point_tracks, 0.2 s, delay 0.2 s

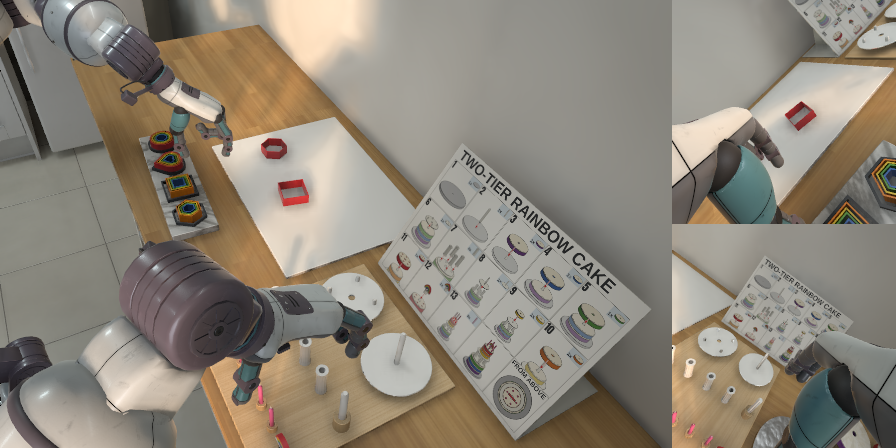R -48 168 659, -6 71 70, 84 -35 42, 119, tips 21 -14 152, 30 130 154, 6 130 155. L -291 -165 1218, -5 71 70, -99 5 -12, 45, tips 21 -13 154, 22 -102 155, 8 -54 93. Base. Camera 1711, 6 -71 -70
0: (296.2, 301.8, 0.575)
1: (243.2, 389.8, 0.630)
2: (343.6, 337.4, 0.688)
3: (0.021, -0.014, 0.152)
4: (0.030, 0.130, 0.154)
5: (0.006, 0.130, 0.155)
10: (197.4, 102.4, 1.133)
11: (189.5, 149.4, 1.214)
12: (219.2, 148.4, 1.221)
13: (0.021, -0.013, 0.154)
14: (0.022, -0.102, 0.155)
15: (0.008, -0.054, 0.093)
base: (0.000, 0.000, 0.000)

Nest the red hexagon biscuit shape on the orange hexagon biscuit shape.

0: (296.7, 301.8, 0.576)
1: (243.7, 389.7, 0.631)
2: (343.9, 337.4, 0.689)
10: (244.3, 86.7, 1.195)
11: (235.3, 129.7, 1.284)
12: (261.2, 134.9, 1.273)
15: (0.008, -0.054, 0.092)
